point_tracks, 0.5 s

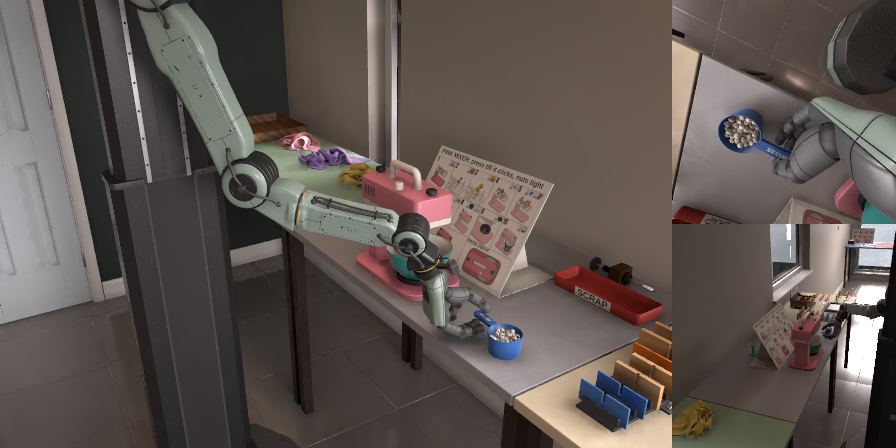R 310 200 1317, 88 27 39, -38 89 24, 23, tips 20 35 149, 31 77 150, 8 77 150, -13 48 80. Base. Camera 1549, -3 -92 -39
0: (432.9, 303.2, 1.270)
1: (482.5, 306.9, 1.311)
2: (473.8, 323.8, 1.322)
3: (0.020, 0.035, 0.149)
4: (0.031, 0.077, 0.150)
5: (0.008, 0.077, 0.150)
6: (-0.013, 0.048, 0.080)
base: (0.000, 0.000, 0.000)

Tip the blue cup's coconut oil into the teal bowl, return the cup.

0: (435.1, 302.9, 1.271)
1: (483.5, 308.5, 1.314)
2: (476.6, 321.8, 1.322)
3: (0.020, 0.040, 0.149)
4: (0.031, 0.072, 0.150)
5: (0.008, 0.072, 0.150)
6: (-0.013, 0.048, 0.079)
